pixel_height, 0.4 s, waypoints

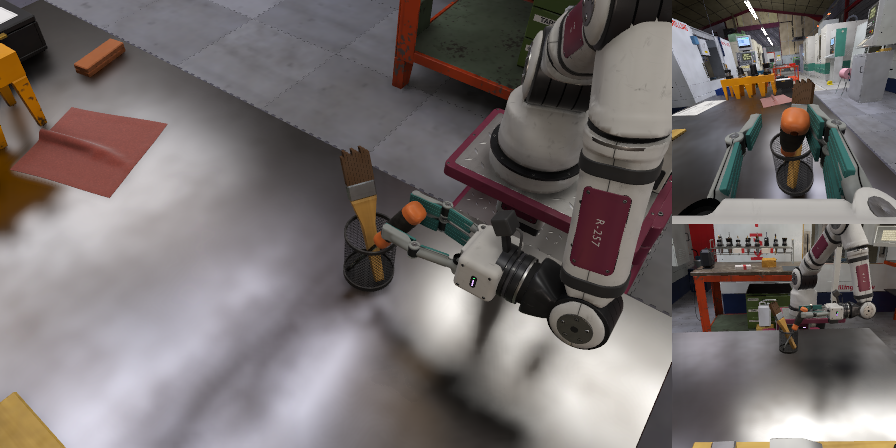R 100 597 533, -80 4 60, 60 11 79, 56. Camera 764, 0 75 66, 100 0 0

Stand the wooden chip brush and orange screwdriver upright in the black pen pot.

R466222221499501500555
